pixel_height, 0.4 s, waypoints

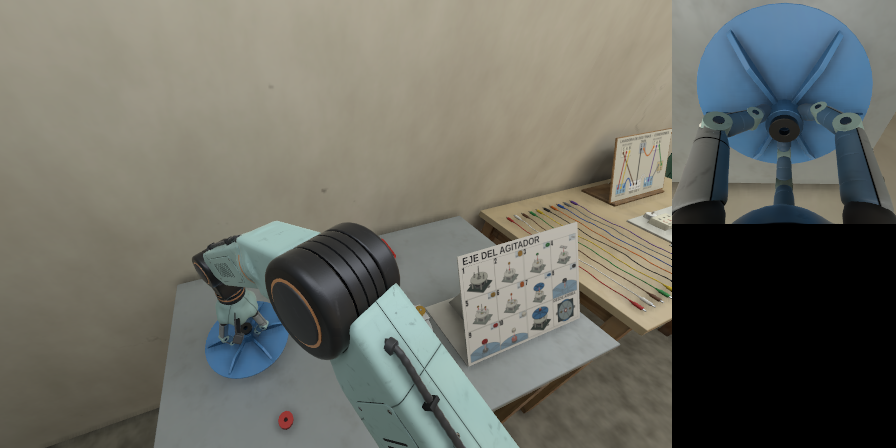R -229 630 368, 1 100 1, -98 1 17, 33, tips 0 -24 146, 21 13 146, -21 12 146. Base. Camera 721, 0 61 79, 100 0 0

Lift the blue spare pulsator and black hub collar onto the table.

R247342031500500501485t500528485i466478475m534480476
